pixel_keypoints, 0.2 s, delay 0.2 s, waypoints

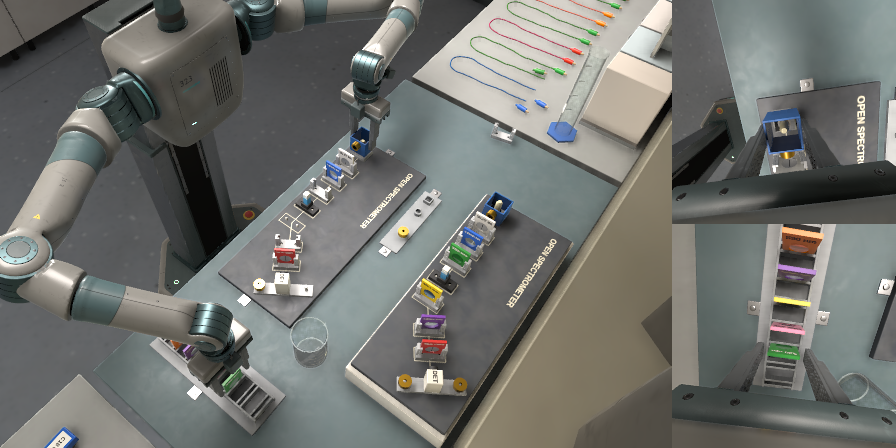R -226 331 1222, 0 57 82, 62 -64 45, 67. L 77 -239 1604, 0 57 82, 78 51 -35, 52. Base. Camera 1243, 0 -57 -82

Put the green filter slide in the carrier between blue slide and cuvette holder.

R387696502381750502409705502 L528335512534388512517374510 B501501500
